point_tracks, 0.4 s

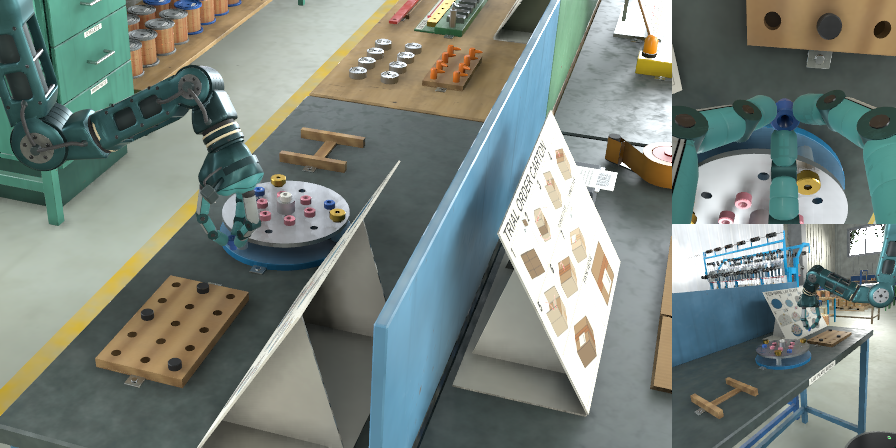R -164 18 1633, -2 87 49, -71 -36 61, 14, tips 0 -15 152, 14 8 152, -14 8 152. Base. Camera 940, 1 -86 -50
0: (229.8, 166.8, 1.574)
1: (239.3, 238.3, 1.623)
2: (225.4, 230.4, 1.644)
3: (0.000, -0.015, 0.152)
4: (0.014, 0.008, 0.152)
5: (-0.014, 0.008, 0.152)
base: (0.000, 0.000, 0.000)

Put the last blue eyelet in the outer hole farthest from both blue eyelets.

0: (259.8, 144.8, 1.643)
1: (266.2, 211.9, 1.698)
2: (257.3, 207.9, 1.709)
3: (0.000, -0.003, 0.146)
4: (-0.002, -0.002, 0.143)
5: (0.002, -0.001, 0.143)
